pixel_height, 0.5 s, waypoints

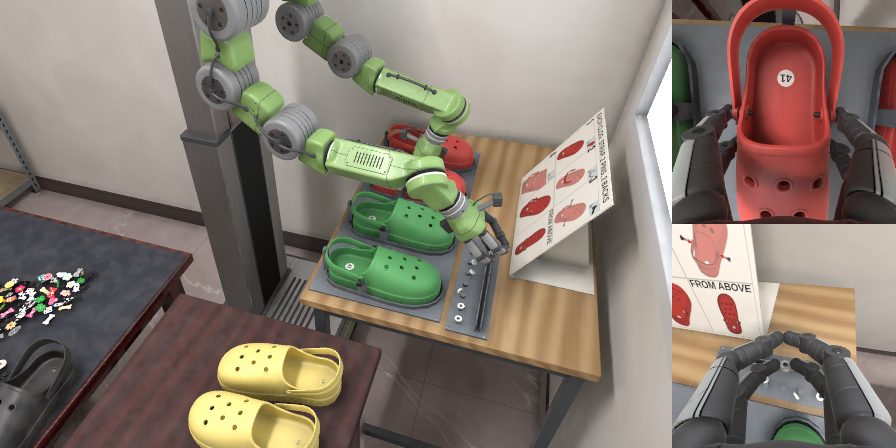R 328 756 772, 68 74 -5, -14 6 -99, 0, tips 18 -7 146, 18 6 146, -18 15 147, -18 -12 146. L 195 850 1171, -33 94 11, 33 0 95, 110, tips 19 63 149, 18 -63 150, -18 -54 147, -18 53 147. Base. Camera 898, -2 66 75, 100 3 0

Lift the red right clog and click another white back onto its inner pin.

R496247142t500502499i500497499m500494498r500505498 L412165087500500500485t500449497i500577485m500575470r500426471 B500500500
